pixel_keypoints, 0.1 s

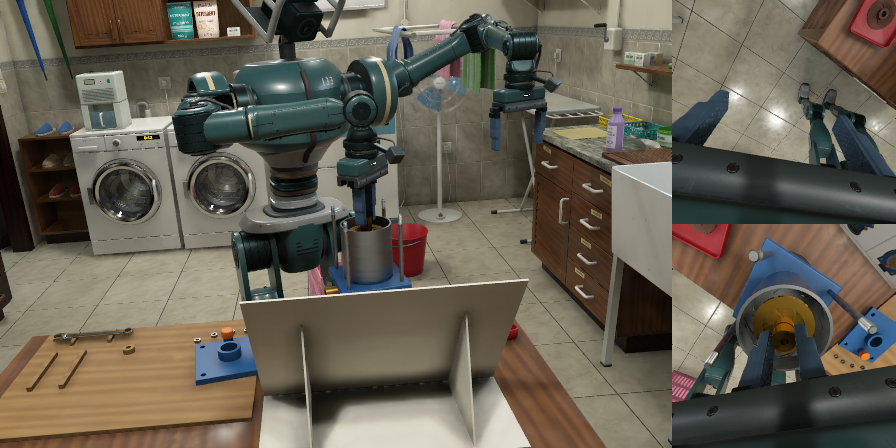R 57 -15 1168, 7 94 33, -56 31 -77, 23. L 414 -188 1371, 6 94 33, -91 19 -37, 110. Base. Camera 1463, -6 -94 -33

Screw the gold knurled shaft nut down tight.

R525397500533485490523489510 L681296500 B500500500
